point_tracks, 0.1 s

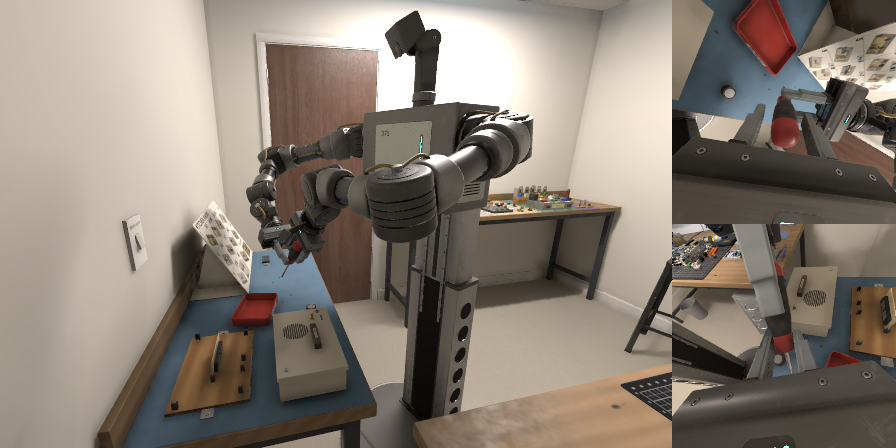R -137 105 901, 51 70 -51, -80 17 -58, 26. L -115 77 861, -39 59 71, -46 -79 41, 52. Base. Camera 518, 0 -96 -27
0: (273.6, 229.6, 0.961)
1: (296.4, 256.0, 0.914)
2: (282.8, 259.6, 0.887)
10: (308.8, 225.4, 0.776)
11: (290.3, 239.6, 0.876)
12: (300.2, 260.1, 0.847)
base: (0.000, 0.000, 0.000)

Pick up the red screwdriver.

0: (273.7, 229.5, 0.961)
1: (292.7, 256.9, 0.907)
2: (286.7, 258.5, 0.895)
10: (308.6, 225.5, 0.776)
11: (290.1, 239.7, 0.876)
12: (300.0, 260.2, 0.847)
